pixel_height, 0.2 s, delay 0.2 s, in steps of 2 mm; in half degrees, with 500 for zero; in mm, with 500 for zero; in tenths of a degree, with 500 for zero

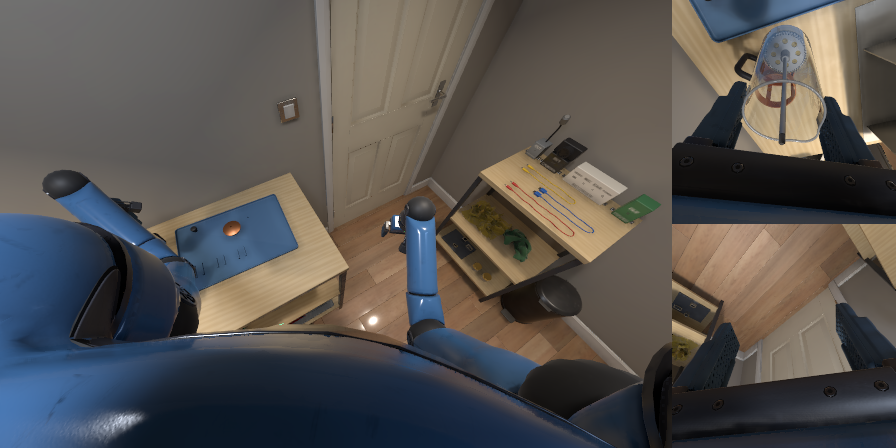R 224 715 386, 0 98 20, -100 -2 9, 94. L -659 626 344, -14 99 -1, -2 -1 -100, 69. Base. Camera 1749, 0 86 51, 100 0 0

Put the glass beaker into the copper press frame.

R397233517 L114237564500458504492 B500500500
